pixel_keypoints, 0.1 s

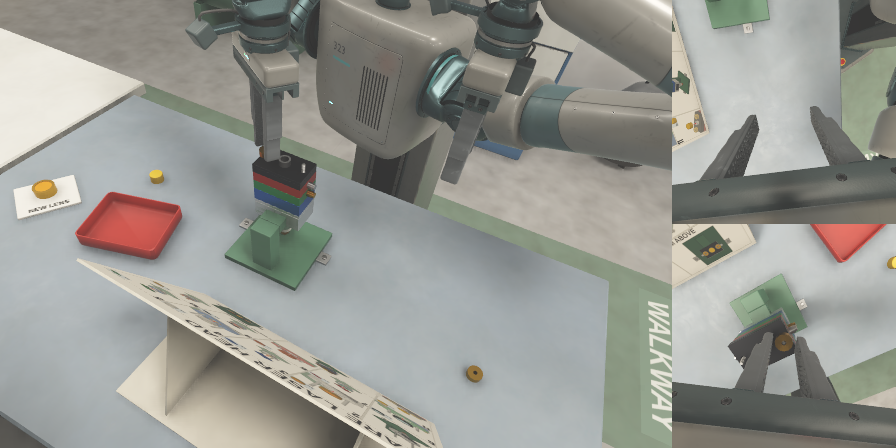R -110 -126 687, -9 67 73, -47 -68 57, 31. L 179 -96 628, -9 68 73, 44 -63 64, 72. Camera 1495, 9 -68 -73

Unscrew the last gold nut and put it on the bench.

R428277499429396495433367504 L649288500
